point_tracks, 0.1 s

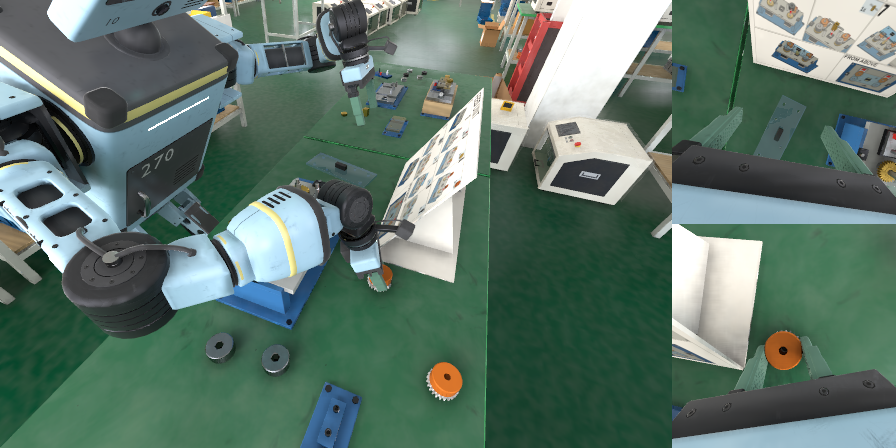R 91 106 626, 37 67 65, -1 70 -72, 46. L 83 -301 803, 27 77 58, -35 64 -68, 110. Base. Camera 533, 2 -72 -69
0: (360.5, 237.0, 0.549)
1: (377.3, 261.1, 0.650)
2: (380.3, 286.9, 0.603)
10: (356.0, 62.0, 0.733)
11: (358.9, 120.3, 0.758)
12: (372.5, 101.5, 0.847)
base: (0.000, 0.000, 0.000)

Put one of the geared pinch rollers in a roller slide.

0: (358.4, 229.2, 0.542)
1: (375.9, 257.2, 0.638)
2: (378.4, 277.3, 0.601)
